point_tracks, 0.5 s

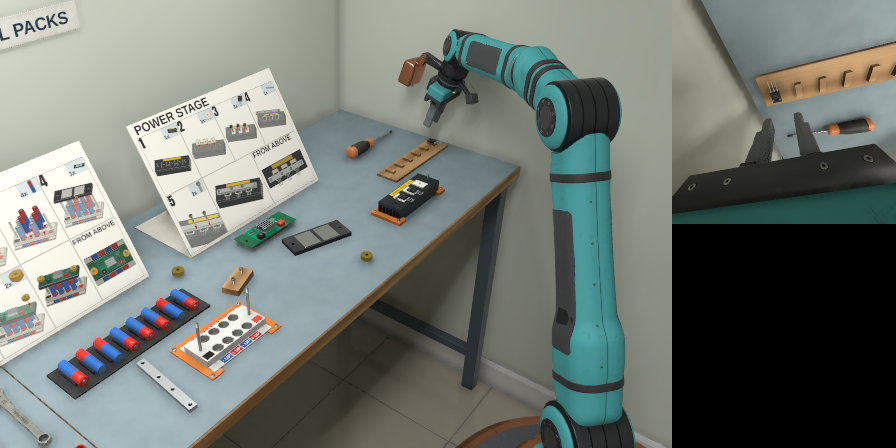R 257 -279 1816, -25 67 70, -62 44 -65, 28. Camera 850, -1 -84 -55
0: (447.3, 82.2, 1.732)
1: (435.6, 115.6, 1.831)
2: (426.1, 121.8, 1.800)

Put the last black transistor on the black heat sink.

0: (447.3, 95.2, 1.762)
1: (435.4, 127.4, 1.861)
2: (426.0, 133.6, 1.830)
